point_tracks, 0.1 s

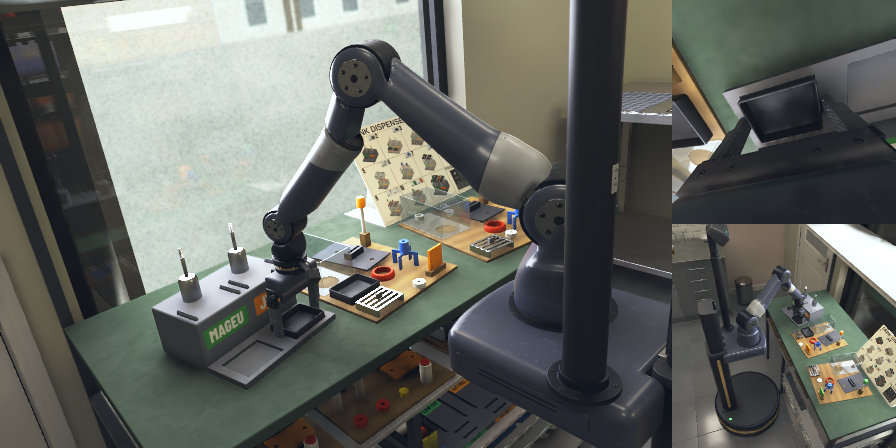R -82 198 1152, 8 91 41, -60 37 -71, 104. Base. Camera 620, -13 -92 -37
0: (290.1, 267.1, 1.103)
1: (314.7, 303.0, 1.195)
2: (276.4, 331.6, 1.108)
base: (0.000, 0.000, 0.000)

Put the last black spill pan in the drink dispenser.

0: (289.5, 265.0, 1.101)
1: (314.9, 300.5, 1.196)
2: (275.0, 330.2, 1.105)
